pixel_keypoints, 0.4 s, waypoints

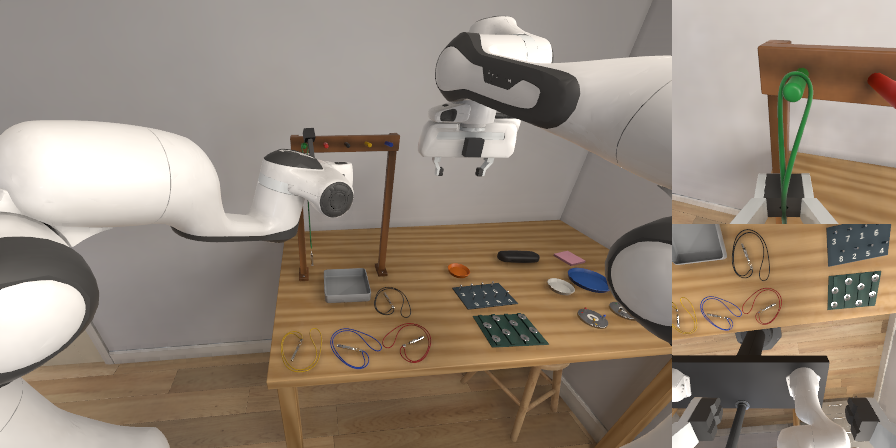R 287 -124 662, 0 88 48, 100 2 -4, 80. L -80 -149 768, -29 -38 88, 96 -14 26, 2. Camera 692, 0 -88 -48

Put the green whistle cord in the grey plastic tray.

R634337500 L482436454473418459468419462
